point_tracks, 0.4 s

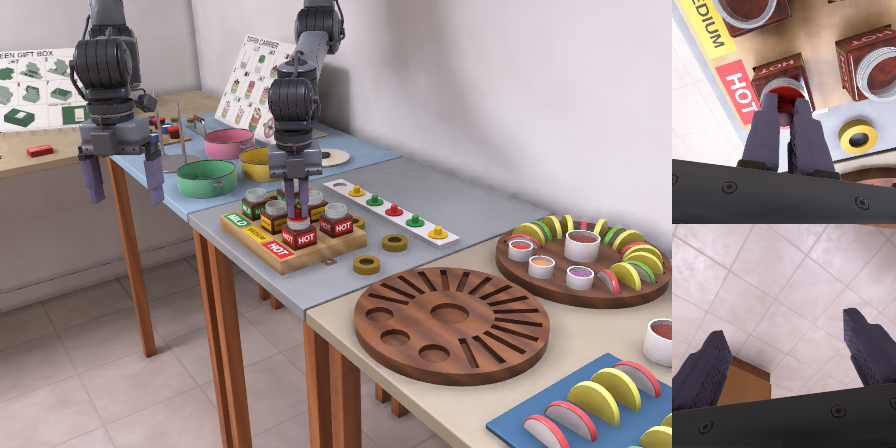R -337 -47 1028, 5 93 38, 98 2 -18, 94. L -72 -28 1196, 3 91 42, 99 -7 9, 13. Base. Camera 573, -3 -91 -42
0: (112.7, 120.6, 0.983)
1: (93.6, 193.4, 1.038)
2: (158.9, 194.6, 1.017)
10: (293.2, 146.7, 1.145)
11: (305.6, 207.4, 1.197)
12: (287.8, 208.6, 1.194)
base: (0.000, 0.000, 0.000)

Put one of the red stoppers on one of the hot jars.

0: (112.6, 120.9, 0.983)
1: (93.6, 193.7, 1.038)
2: (158.9, 194.8, 1.017)
10: (293.2, 147.4, 1.146)
11: (310.4, 207.7, 1.199)
12: (283.0, 209.5, 1.194)
